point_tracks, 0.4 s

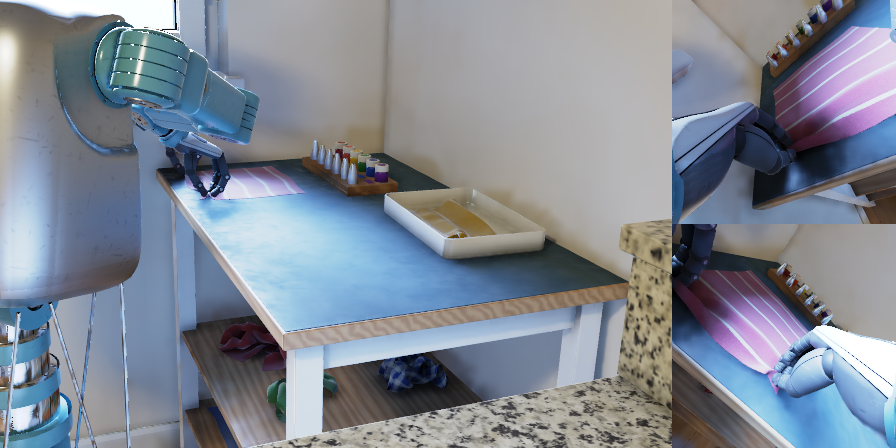R -273 -70 1802, 3 94 34, 90 -17 40, 1, tips 16 42 122, 21 57 124, 4 59 124. L -349 -124 1967, 3 94 34, -82 22 -53, 1, tips 16 -41 122, 21 -57 124, 5 -58 124. Base. Camera 508, 2 -95 -31
0: (200.8, 134.4, 1.762)
1: (200.9, 190.6, 1.798)
2: (210.5, 189.0, 1.806)
3: (0.016, 0.042, 0.122)
4: (0.021, 0.057, 0.124)
5: (0.004, 0.059, 0.124)
10: (178.9, 118.2, 1.926)
11: (179.4, 170.1, 1.962)
12: (187.8, 168.4, 1.973)
13: (0.016, -0.041, 0.122)
14: (0.021, -0.057, 0.124)
15: (0.005, -0.058, 0.124)
base: (0.000, 0.000, 0.000)

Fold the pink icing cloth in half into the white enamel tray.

0: (201.4, 128.7, 1.758)
1: (201.7, 185.1, 1.795)
2: (210.8, 183.6, 1.803)
3: (0.016, 0.045, 0.121)
4: (0.021, 0.055, 0.124)
5: (0.004, 0.057, 0.124)
10: (179.2, 113.0, 1.923)
11: (180.0, 165.1, 1.958)
12: (188.0, 163.5, 1.969)
13: (0.016, -0.044, 0.121)
14: (0.021, -0.054, 0.123)
15: (0.004, -0.058, 0.124)
